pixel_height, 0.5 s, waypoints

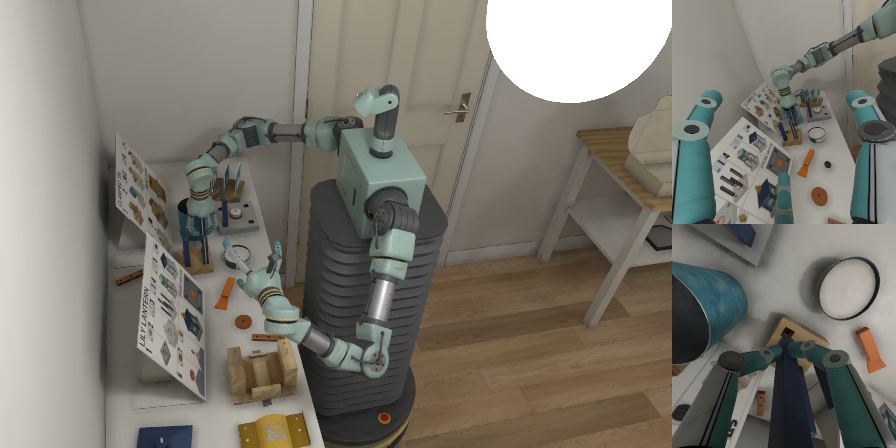R -326 1378 1531, 0 100 0, 29 0 -96, 12, tips 0 -11 146, 14 6 146, -15 7 146. L -130 1123 1151, -42 7 90, 88 -22 43, 142, tips 0 82 147, 71 -41 147, -71 -41 147. Base. Camera 1491, 6 65 76, 100 -9 0

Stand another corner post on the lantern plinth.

R213188212498500537488t500510494i481493490m518493490 L248257368 B500500500
